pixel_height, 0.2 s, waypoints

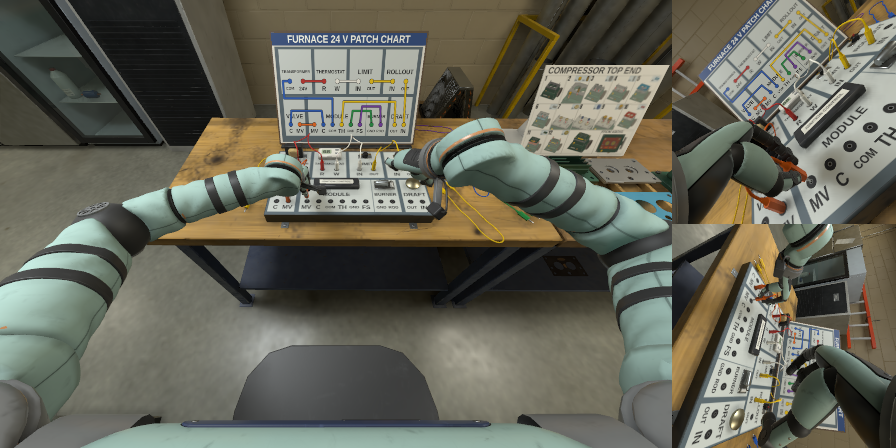R 162 341 376, 36 83 43, -76 -1 65, 36, tips 13 6 95, 13 73 95, 5 36 63. L -89 477 466, 5 99 13, 0 13 -99, 6, tips 13 -28 104, 20 -45 106, 6 -47 105. Base. Head 0 49. Camera 571, 0 81 58, 100 0 0

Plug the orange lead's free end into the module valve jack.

R408175231500499500499t500500500m500500500 L304190084500500500494t502489497i500505497m499506497 B500501500 E500499
